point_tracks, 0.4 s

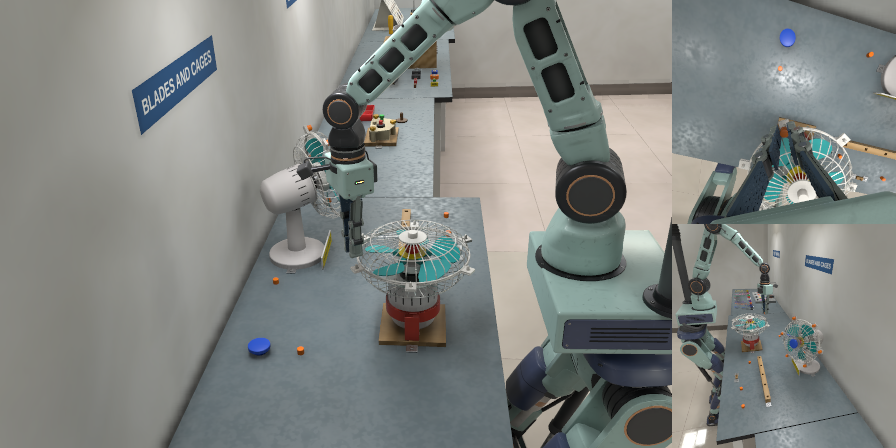R 34 40 1273, 6 88 47, -37 -41 83, 14. Base. Camera 863, -6 -89 -46
0: (348.9, 187.7, 1.217)
1: (355.6, 247.3, 1.259)
2: (348.8, 239.7, 1.287)
base: (0.000, 0.000, 0.000)

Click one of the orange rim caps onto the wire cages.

0: (349.1, 192.7, 1.223)
1: (354.4, 250.2, 1.270)
2: (350.4, 245.7, 1.287)
